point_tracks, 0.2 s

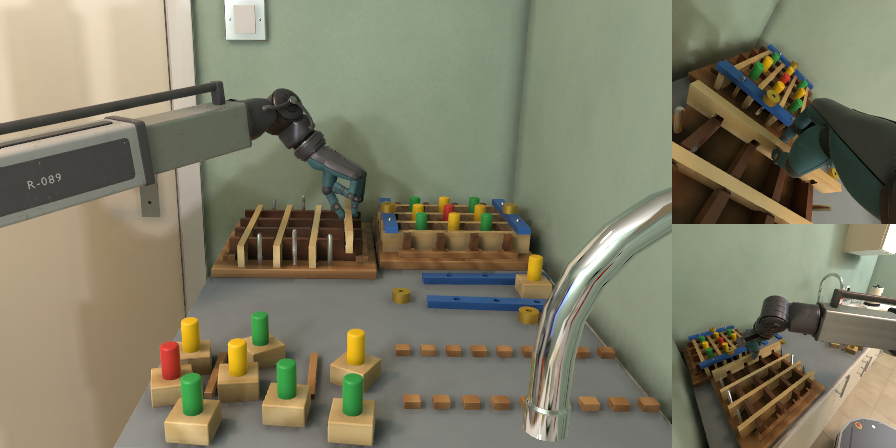R 23 -23 1221, 7 96 27, 100 -7 -4, 0, tips 16 36 122, 17 58 122, 7 32 70, -8 29 64, -17 31 56. Base. Camera 1338, 1 -96 -29
0: (342.7, 149.1, 1.189)
1: (342.0, 211.4, 1.222)
2: (352.4, 210.7, 1.221)
3: (0.016, 0.036, 0.122)
4: (0.017, 0.058, 0.122)
5: (0.007, 0.032, 0.070)
6: (-0.008, 0.029, 0.064)
7: (-0.017, 0.031, 0.056)
base: (0.000, 0.000, 0.000)

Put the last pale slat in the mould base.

0: (342.8, 152.3, 1.190)
1: (342.1, 214.3, 1.223)
2: (352.5, 213.6, 1.222)
3: (0.017, 0.052, 0.115)
4: (0.019, 0.045, 0.117)
6: (-0.008, 0.029, 0.063)
7: (-0.016, 0.031, 0.057)
